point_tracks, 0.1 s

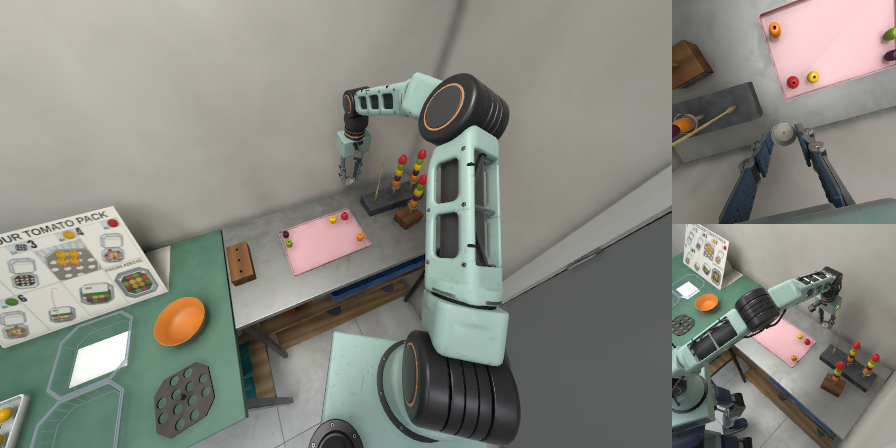R 51 -180 843, -3 54 84, -93 30 -23, 40. Camera 717, 0 -61 -79
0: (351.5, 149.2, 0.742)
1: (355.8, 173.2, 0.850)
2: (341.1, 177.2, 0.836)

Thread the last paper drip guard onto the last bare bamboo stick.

0: (360.9, 136.1, 0.705)
1: (363.5, 163.3, 0.812)
2: (349.6, 166.9, 0.799)
